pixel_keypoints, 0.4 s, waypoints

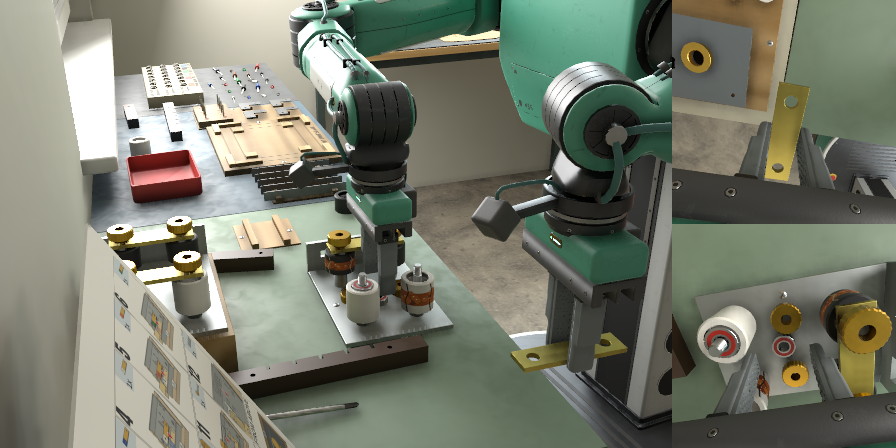R 54 63 952, 4 91 41, -28 -39 88, 50. L 205 107 661, 3 91 42, -27 -39 88, 25. Base. Camera 504, -3 -91 -42

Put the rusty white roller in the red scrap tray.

R557358452 L745494500720663494743696505 B500500500
